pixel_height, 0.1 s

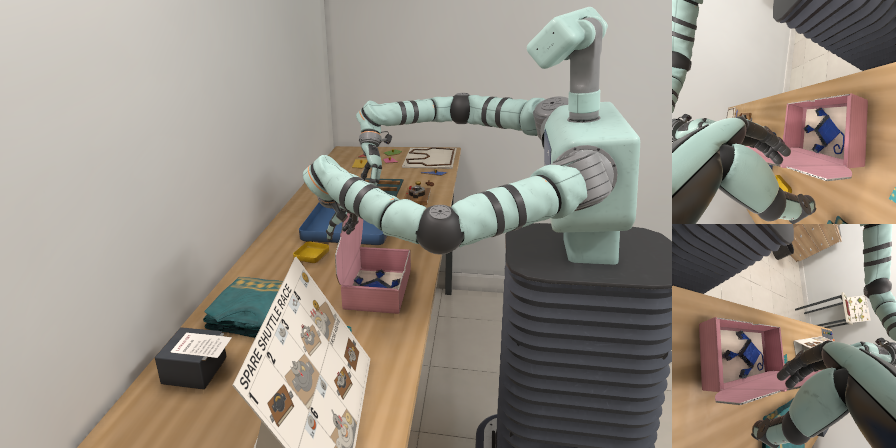R 53 571 1578, -38 92 -3, 28 8 -96, 48, tips 13 9 105, 18 69 105, 4 69 105. L -28 571 1253, -32 93 21, -70 -8 -71, 47, tips 13 -10 104, 18 -69 105, 4 -69 105. Base. Camera 821, -3 40 92, 100 6 0

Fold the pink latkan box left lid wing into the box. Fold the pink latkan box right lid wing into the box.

R365186241502498500501t500500500i500501500m500500500 L338234241500502501501t500500500i501500500m500499500 B500500500
